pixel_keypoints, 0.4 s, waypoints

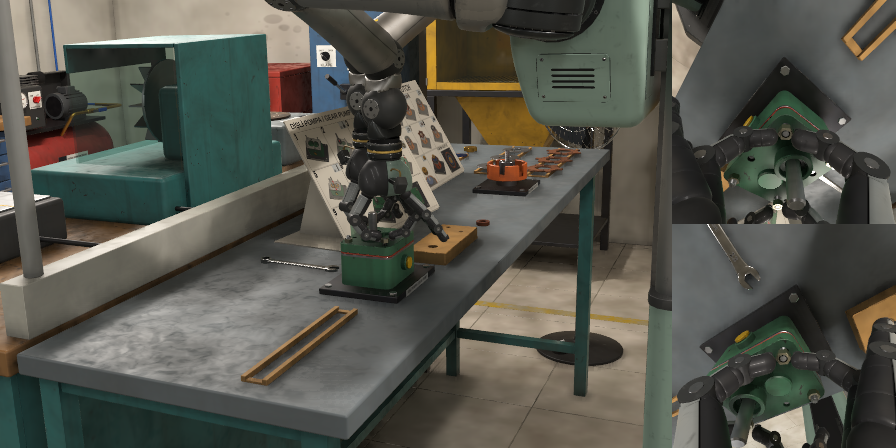R 65 0 1647, 3 97 25, 79 -18 58, 13, tips 0 -17 129, 23 89 140, 0 14 130, -23 90 140. L 86 30 1533, 3 97 25, -98 7 -16, 12, tips 0 16 128, 23 -98 133, 0 -13 129, -23 -98 133. Base. Camera 511, -4 -97 -25

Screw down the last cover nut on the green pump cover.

R532404500531500501536496500t500505498i500512490m500494497r500512491 L547423500542526498554522503t500497500i500498497m500503499r500497498 B500500500
